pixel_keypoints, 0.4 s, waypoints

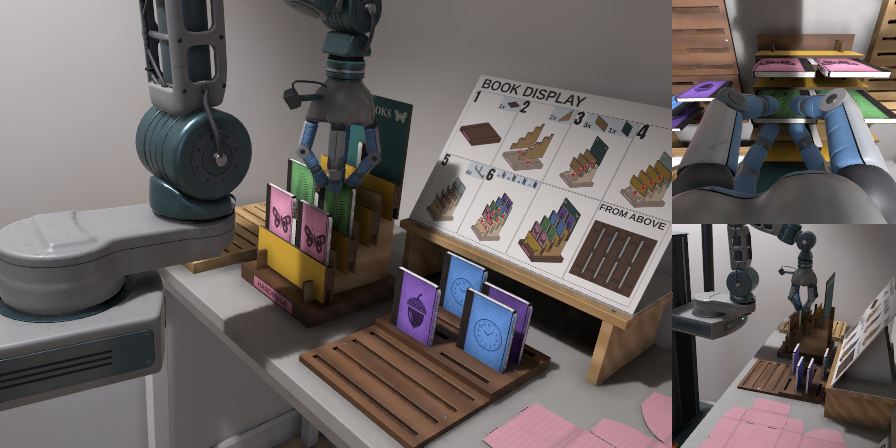R 2 -73 930, -7 93 37, 11 -36 93, 25, tips 0 -22 157, 22 0 157, 0 22 157, -22 0 157. Base. Camera 492, 8 -93 -36

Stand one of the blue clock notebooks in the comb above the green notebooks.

R531291443525415447527401454t500501500i500500500m500500500r499500500 B500500500
